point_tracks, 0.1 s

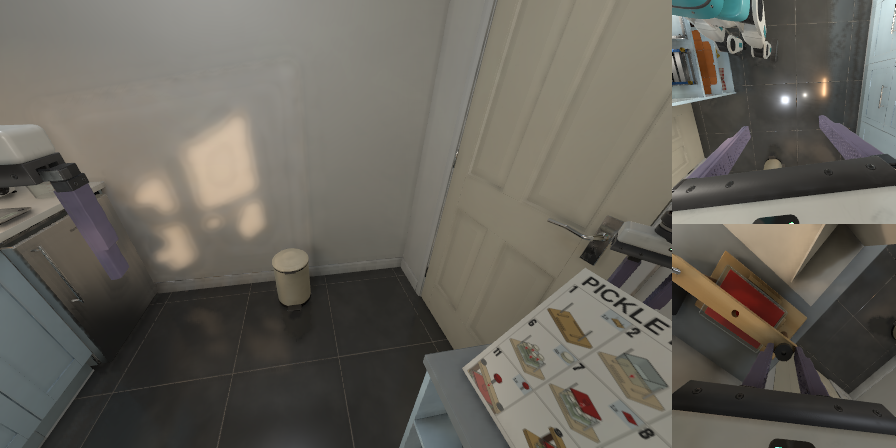R 572 166 470, 0 86 51, -66 -38 64, 39. L -347 63 282, 0 86 51, -97 13 -22, 128. Base. Camera 528, 0 -86 -51
0: (662.4, 259.3, 0.409)
1: (641.5, 315.0, 0.452)
2: (599.3, 297.2, 0.489)
10: (-31.3, 180.5, 0.221)
11: (-33.2, 287.2, 0.266)
12: (119.6, 264.8, 0.299)
base: (0.000, 0.000, 0.000)

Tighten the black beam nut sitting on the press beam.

0: (662.3, 259.2, 0.409)
1: (641.1, 313.8, 0.454)
2: (599.2, 298.3, 0.487)
